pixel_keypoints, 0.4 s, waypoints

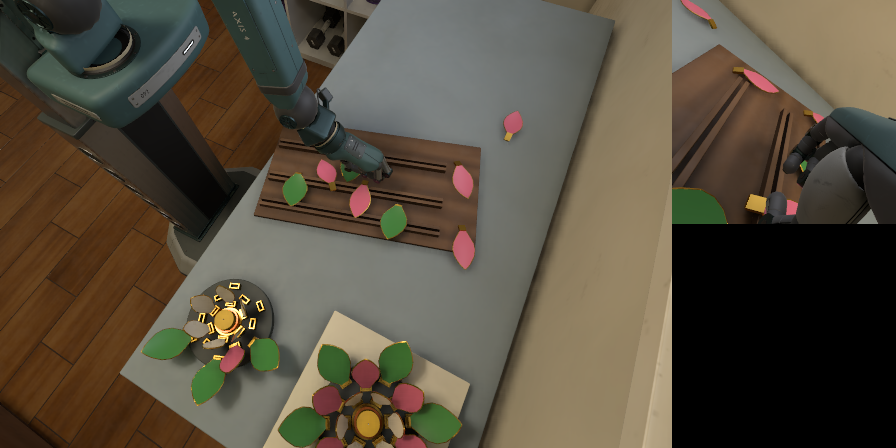R 68 -107 747, 14 35 92, 91 32 -26, 12, tips 17 28 106, 17 66 108, 6 43 74. Base. Camera 710, -4 -39 -92

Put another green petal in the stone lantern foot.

R519373510516416510531423508t500500500i500500500m500500500 B500500500
